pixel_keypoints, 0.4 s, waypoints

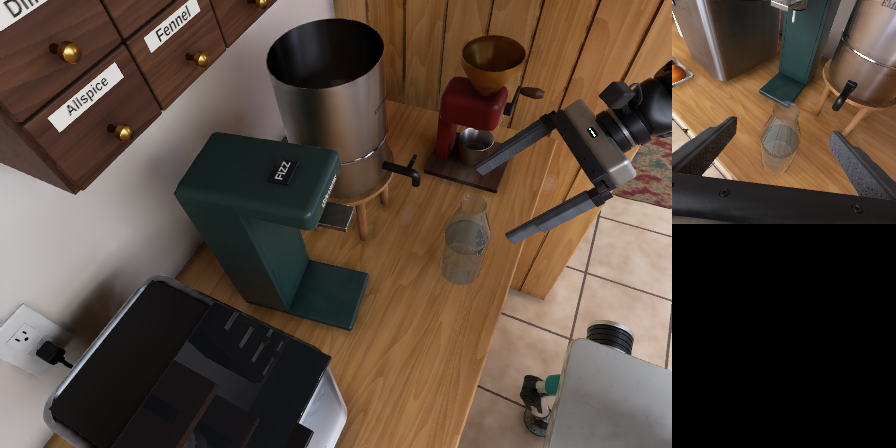R 254 -39 676, -70 50 51, -13 -80 59, 128. Camera 759, -12 -58 -81

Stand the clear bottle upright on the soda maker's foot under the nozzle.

R686482651637587647612484630
